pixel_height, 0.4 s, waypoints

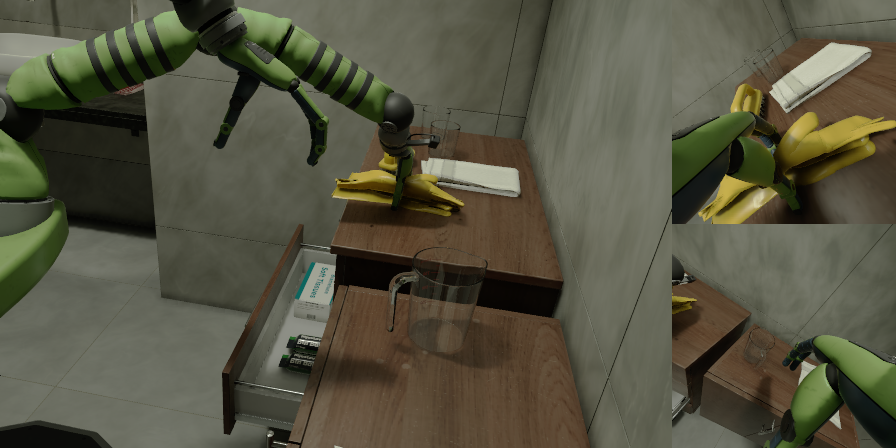R -78 314 802, 0 100 0, 98 0 -18, 118, tips 15 -28 141, 23 110 144, 6 110 144. L 182 582 1227, 0 100 -3, -26 -3 -97, 49, tips 13 -7 147, 22 -69 142, 6 -73 141. Camera 1169, 3 47 88, 100 -7 0

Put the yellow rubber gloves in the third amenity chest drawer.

R265147854500500500500 L396197583503500500482t503467501i499518495m500511499
